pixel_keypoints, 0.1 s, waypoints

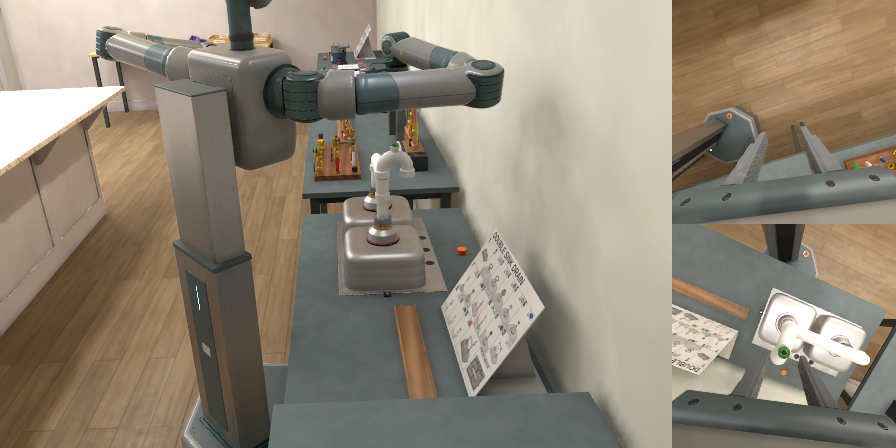R 183 -273 1802, 4 91 42, -26 -39 88, 53. L -442 -383 2261, 5 91 42, 16 -42 89, 60. Base. Camera 984, -4 -91 -42

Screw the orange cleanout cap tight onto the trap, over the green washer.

R566302504574365507559358502 L379301500387344500380353500 B500500500
